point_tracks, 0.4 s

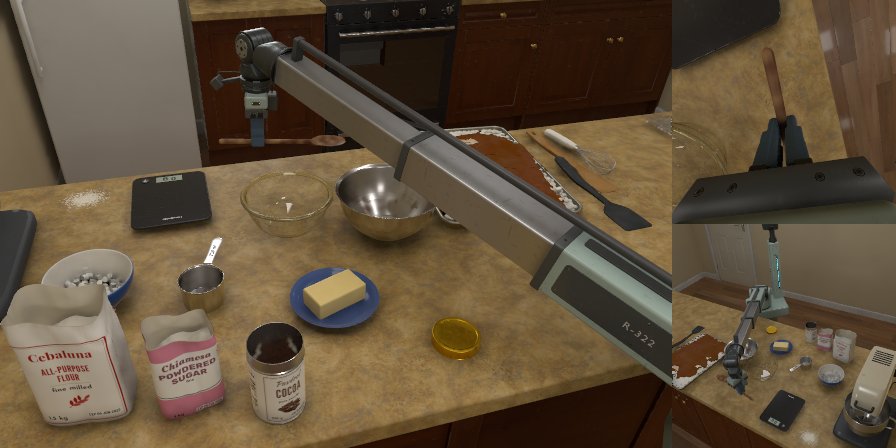R -184 -199 1303, -5 83 56, -10 -56 82, 11. Camera 682, 1 -82 -57
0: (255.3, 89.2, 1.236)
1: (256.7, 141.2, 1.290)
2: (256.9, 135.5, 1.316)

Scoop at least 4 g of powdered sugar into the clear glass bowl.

0: (246.9, 86.7, 1.131)
1: (238.8, 141.8, 1.184)
2: (238.4, 137.7, 1.201)
